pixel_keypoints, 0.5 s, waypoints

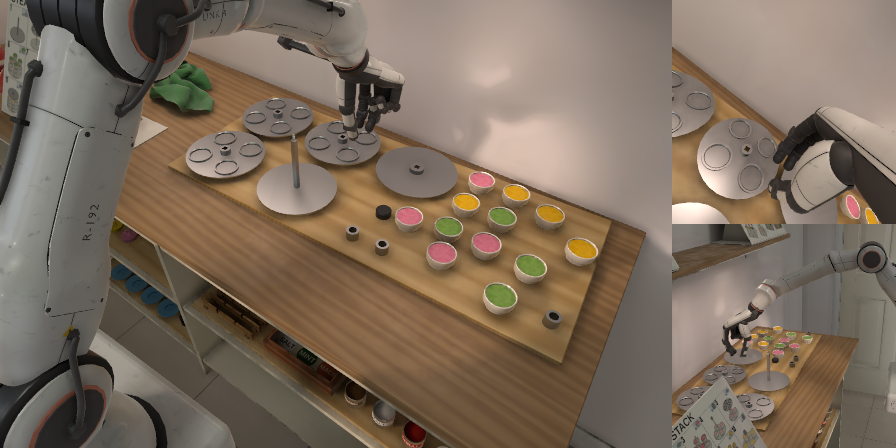R 50 -209 999, -1 72 69, 55 -58 61, 24, tips 21 44 177, 33 89 178, 9 89 178, -14 57 94, -30 56 85. Base. Camera 1514, 1 -71 -70

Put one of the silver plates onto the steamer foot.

R508272574501352568512338569t500500500i501500500m500500500r500500500l500500500 B500500500
